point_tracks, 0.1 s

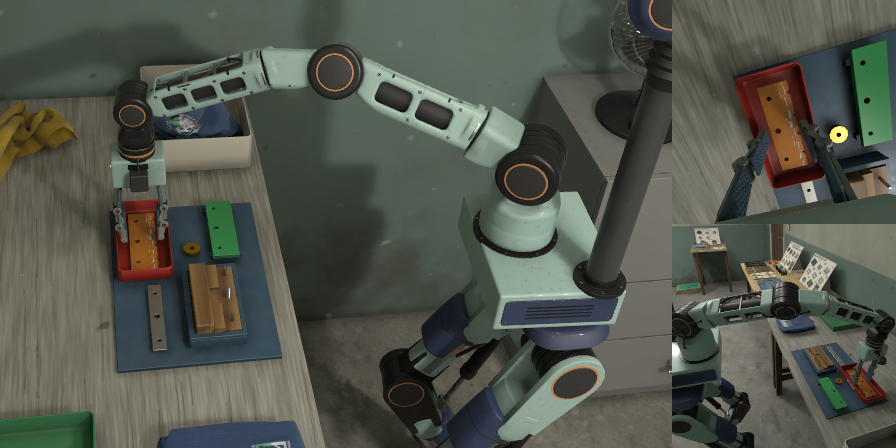R -364 9 1979, -7 76 65, 98 -7 19, 54. Base. Camera 1365, 8 -76 -65
0: (137.7, 177.4, 1.902)
1: (120.8, 229.1, 1.972)
2: (160.8, 226.4, 1.986)
base: (0.000, 0.000, 0.000)

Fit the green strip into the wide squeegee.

0: (137.6, 169.7, 1.890)
1: (120.6, 222.0, 1.961)
2: (160.8, 219.3, 1.975)
